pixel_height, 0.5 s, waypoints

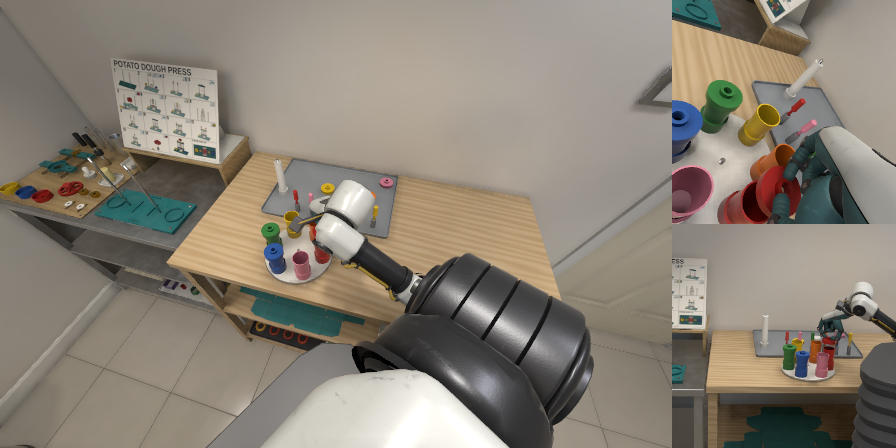R -33 529 414, -1 100 1, -45 -1 89, 6, tips 18 32 106, 18 62 107, 7 45 63, -10 43 56, -22 42 51. Base. Head -44 50. Camera 648, 0 77 64, 100 -1 0

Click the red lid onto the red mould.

R320235115499500499494t499503499i501493496m500500500r500500500l501499501 B500500500
